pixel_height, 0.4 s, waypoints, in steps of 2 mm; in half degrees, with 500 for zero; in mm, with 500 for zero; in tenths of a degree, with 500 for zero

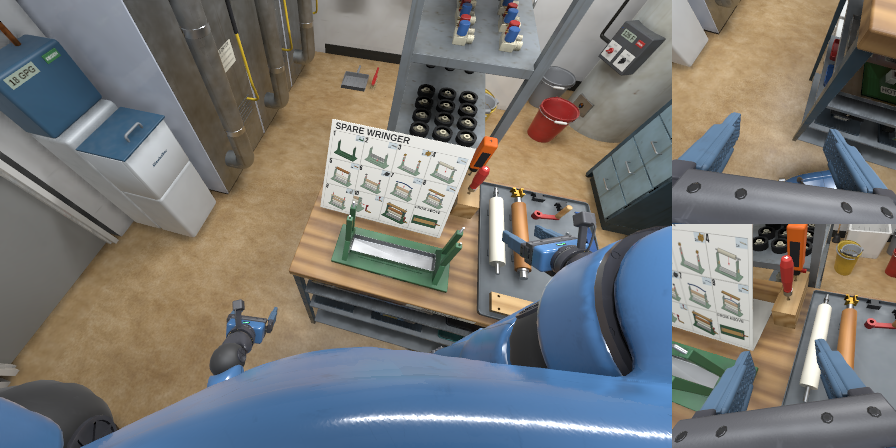R 451 586 317, -5 62 78, 99 -9 14, 68. L -239 860 202, 2 74 67, 99 7 -12, 94. Base. Camera 1682, 0 86 51, 100 0 0

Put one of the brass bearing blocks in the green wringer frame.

R572252527499551506500 B500500500
